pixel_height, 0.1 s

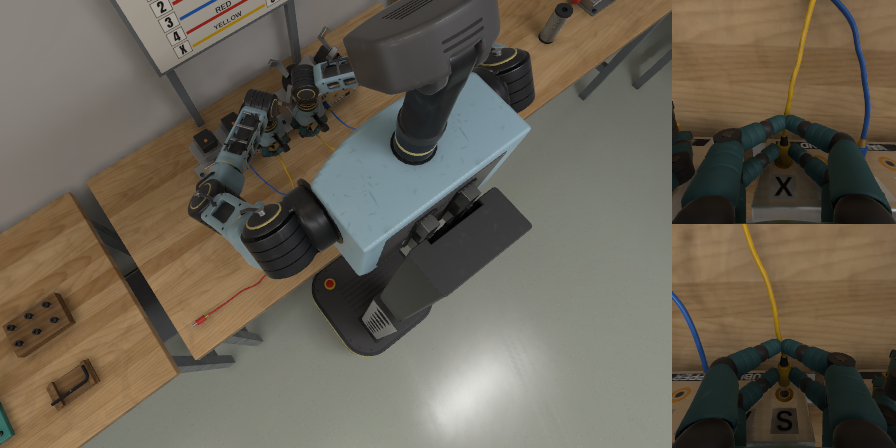R -84 1088 647, -1 100 1, -80 0 -60, 0, tips 18 -9 128, 19 4 127, -19 12 129, -19 -11 129. L -190 1086 583, -1 100 1, -78 0 -62, 0, tips 19 6 127, 19 -4 127, -19 -11 129, -19 11 129. Base. Camera 1147, -1 95 30, 100 1 0

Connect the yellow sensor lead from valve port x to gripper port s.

R309127060501500500500t500528480i500463465m500456460r500544460 L273147062t500474481i500537464m500545458r500455458 B500500500
